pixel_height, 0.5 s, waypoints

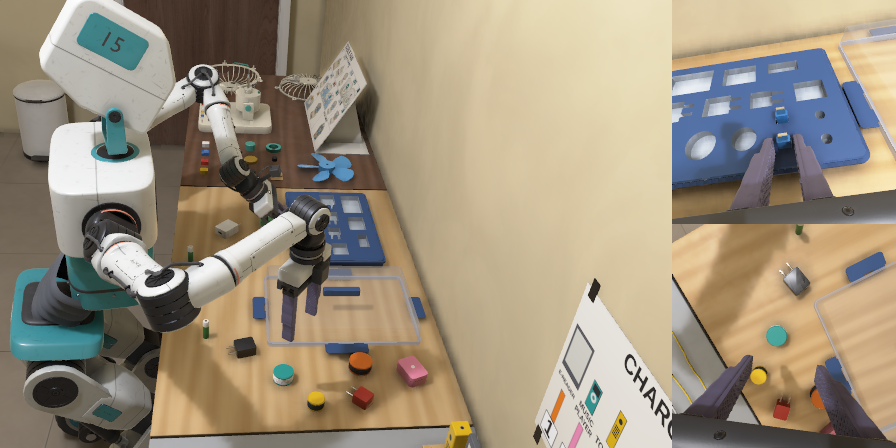R 19 930 1052, 0 100 0, 47 0 88, 83. L 5 1045 1550, 70 71 9, 13 0 -99, 26. Base. Camera 1091, 5 55 84, 100 -10 0

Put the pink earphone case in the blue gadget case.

R308323154502514497499 L299225066 B500500500
